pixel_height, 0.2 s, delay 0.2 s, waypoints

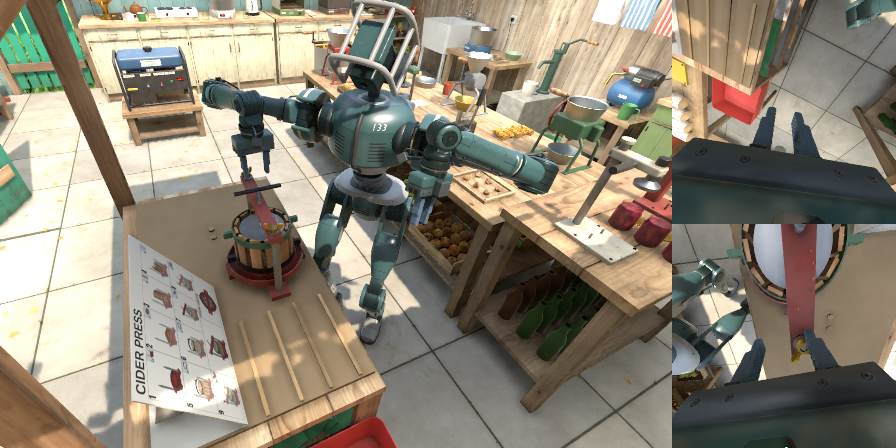R -216 560 914, 0 100 0, -84 0 -54, 55. L 231 529 668, -11 96 -24, 80 23 55, 24. Base. Camera 846, 3 64 77, 100 -5 0

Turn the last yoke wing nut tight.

R248165286500494501501 L418218317501499500500 B500500500
